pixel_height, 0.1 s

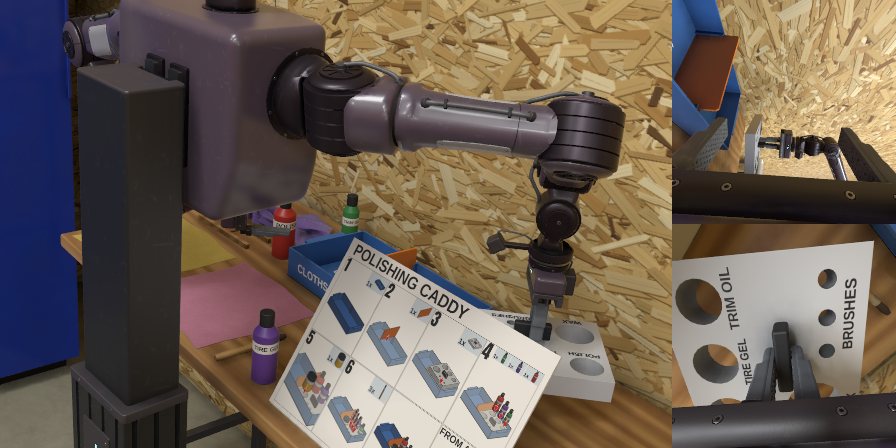R 387 706 1280, 0 100 0, 11 0 99, 14. L -44 641 1593, 100 0 -5, 0 -100 0, 110. Base. Camera 846, 3 39 92, 100 -8 0

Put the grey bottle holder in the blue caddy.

R526325141500485500486 L284202204500500500500 B500500500
